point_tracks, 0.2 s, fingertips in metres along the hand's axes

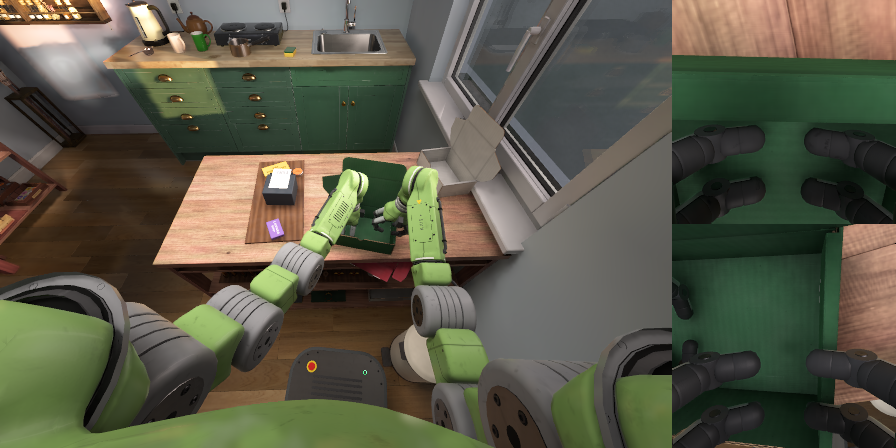R 180 17 792, -14 48 86, 96 26 1, 26, tips 18 -21 130, 18 21 131, -18 20 129, -18 -21 131. L 51 23 883, 0 57 82, 22 -81 55, 22, tips 18 19 131, 18 -19 131, -18 -19 131, -18 19 131. Base. Camera 1519, 0 -57 -82
0: (399.2, 209.5, 0.688)
1: (379.7, 226.0, 0.792)
2: (392.3, 229.4, 0.792)
3 thumb: (0.018, -0.021, 0.130)
4 index: (0.018, 0.021, 0.131)
5 middle: (-0.018, 0.020, 0.129)
6 ring: (-0.018, -0.021, 0.131)
10: (349.6, 210.3, 0.784)
11: (349.0, 224.6, 0.895)
12: (347.0, 233.4, 0.871)
13 thumb: (0.018, 0.019, 0.131)
14 index: (0.018, -0.019, 0.131)
15 middle: (-0.018, -0.019, 0.131)
16 ring: (-0.018, 0.019, 0.131)
base: (0.000, 0.000, 0.000)

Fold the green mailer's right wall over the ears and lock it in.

0: (397.7, 212.6, 0.700)
1: (378.7, 228.5, 0.804)
2: (391.0, 231.8, 0.804)
3 thumb: (0.019, -0.021, 0.130)
5 middle: (-0.018, 0.021, 0.130)
10: (349.3, 211.7, 0.790)
11: (348.7, 225.7, 0.900)
12: (346.7, 234.6, 0.876)
13 thumb: (0.017, 0.020, 0.132)
14 index: (0.018, -0.019, 0.132)
15 middle: (-0.018, -0.020, 0.132)
16 ring: (-0.018, 0.021, 0.131)
